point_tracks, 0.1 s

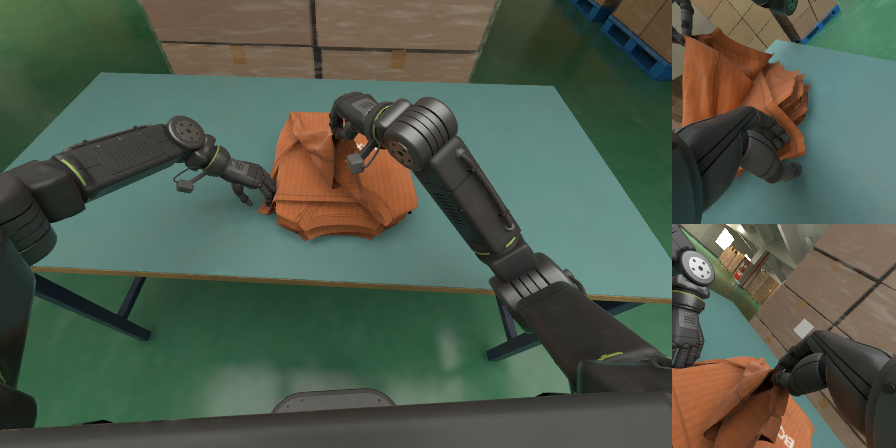R 5 -169 534, -27 15 95, -45 -89 1, 0, tips 13 38 102, 17 47 105, 4 46 105, -11 40 102, -23 43 92. L -180 -52 676, 9 57 82, -100 4 8, 30, tips 13 -18 105, 18 -61 105, 3 -60 105, -10 -61 102, -23 -63 92. Base. Head -3 55. Camera 550, 0 -57 -82
0: (360.8, 94.2, 0.420)
1: (340.4, 136.1, 0.534)
2: (335.5, 126.4, 0.534)
3: (0.013, 0.038, 0.102)
4: (0.017, 0.047, 0.105)
5: (0.004, 0.046, 0.105)
6: (-0.011, 0.040, 0.102)
7: (-0.023, 0.043, 0.092)
10: (239.0, 162.5, 0.578)
11: (247.2, 201.3, 0.678)
12: (268.1, 200.2, 0.674)
13: (0.013, -0.018, 0.105)
14: (0.018, -0.061, 0.105)
15: (0.003, -0.060, 0.105)
16: (-0.010, -0.061, 0.102)
17: (-0.023, -0.063, 0.092)
base: (0.000, 0.000, 0.000)
head: (-0.052, 0.961)

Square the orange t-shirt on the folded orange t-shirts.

0: (360.8, 94.2, 0.420)
1: (340.3, 136.1, 0.534)
2: (335.4, 126.4, 0.534)
3: (0.017, 0.067, 0.083)
4: (0.016, 0.027, 0.095)
5: (0.004, 0.037, 0.100)
6: (-0.011, 0.041, 0.102)
10: (238.4, 164.4, 0.581)
11: (246.4, 202.9, 0.681)
12: (267.4, 201.9, 0.677)
15: (0.003, -0.061, 0.105)
16: (-0.010, -0.062, 0.102)
17: (-0.023, -0.062, 0.092)
head: (-0.052, 0.960)
